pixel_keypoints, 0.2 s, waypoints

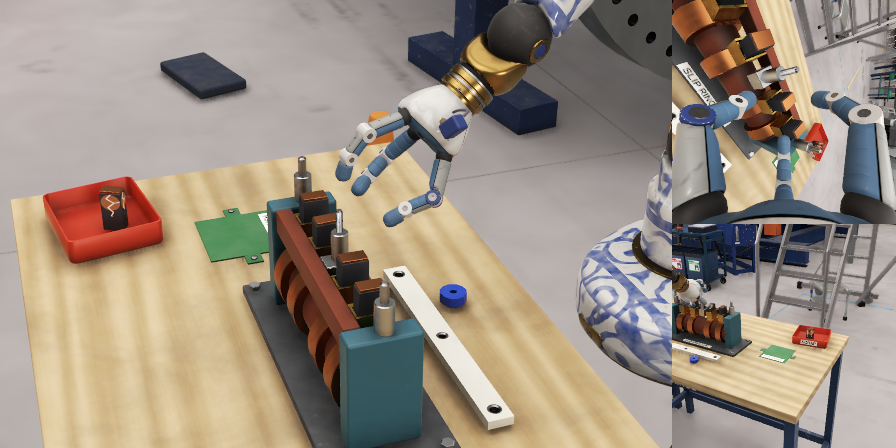R 37 -39 1307, -70 71 4, -67 -68 31, 70, tips 0 -44 147, 37 21 147, -37 21 147. Camera 832, -1 -87 -50

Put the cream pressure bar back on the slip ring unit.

R612339498582498505519425499t500499500i501501500m499501500
